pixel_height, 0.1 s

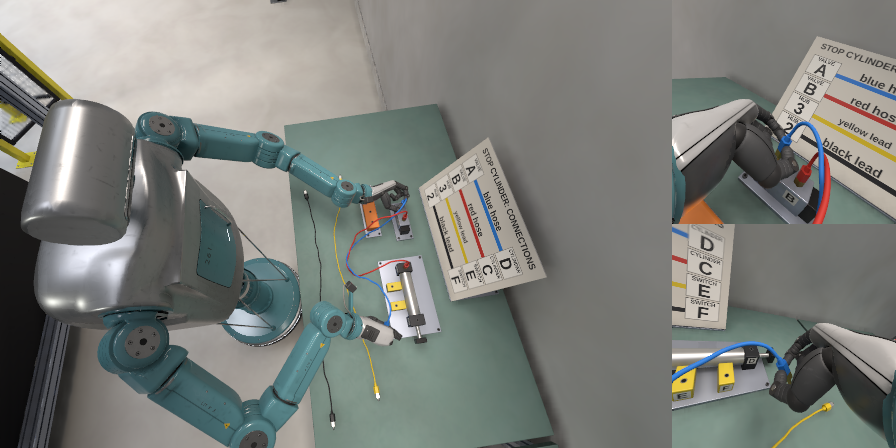R 104 891 48, 31 93 18, 82 -17 -55, 3, tips 18 34 106, 19 58 107, 7 45 62. L 196 917 438, 74 50 -45, -53 2 -85, 3, tips 18 -34 106, 20 -58 108, 6 -46 63. Base. Camera 1006, -4 93 38, 100 4 0

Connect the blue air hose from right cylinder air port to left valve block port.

R392326117515505491497t501507496i501493497m500500500 L404204089500500500497t501491495i501509495m500500500 B500500500
